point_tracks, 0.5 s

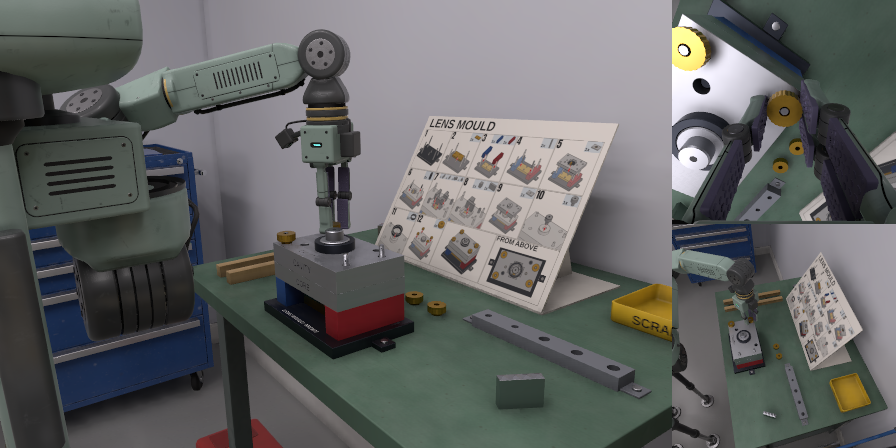R -7 -7 872, 4 97 24, 40 -24 89, 26. Base. Camera 1188, -4 -97 -24
0: (327.2, 141.2, 0.843)
1: (324.1, 221.9, 0.852)
2: (336.1, 215.2, 0.893)
base: (0.000, 0.000, 0.000)

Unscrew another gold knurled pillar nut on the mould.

0: (327.3, 141.1, 0.844)
1: (321.7, 223.0, 0.846)
2: (338.4, 214.1, 0.900)
